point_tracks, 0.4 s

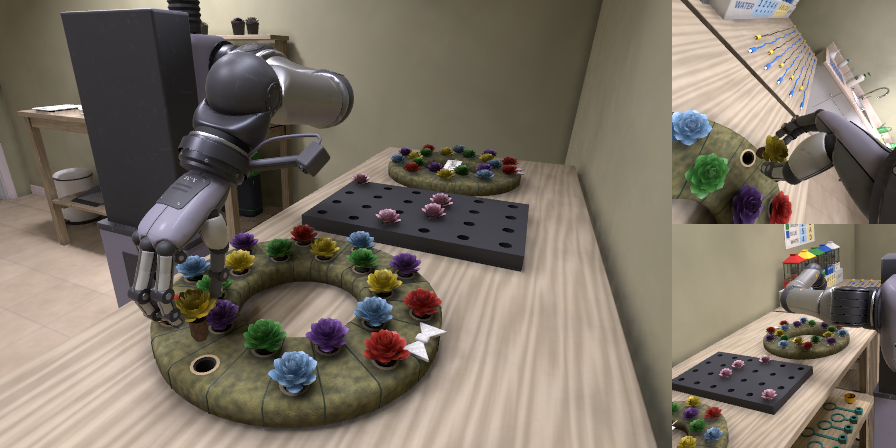R -131 70 370, -1 92 39, -54 32 -78, 36, tips 13 14 104, 20 63 105, 5 63 105, -8 35 48. Base. Camera 1177, 1 -92 -39
0: (173.3, 172.2, 0.324)
1: (216.0, 285.5, 0.392)
2: (166.0, 314.2, 0.349)
3: (0.013, 0.014, 0.104)
4: (0.020, 0.063, 0.105)
5: (0.005, 0.063, 0.105)
6: (-0.008, 0.035, 0.048)
base: (0.000, 0.000, 0.000)

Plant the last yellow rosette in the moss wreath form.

0: (179.1, 206.5, 0.333)
1: (213.8, 315.1, 0.396)
2: (178.7, 337.7, 0.364)
3: (0.013, 0.021, 0.104)
4: (0.020, 0.059, 0.104)
5: (0.005, 0.058, 0.104)
6: (-0.008, 0.035, 0.049)
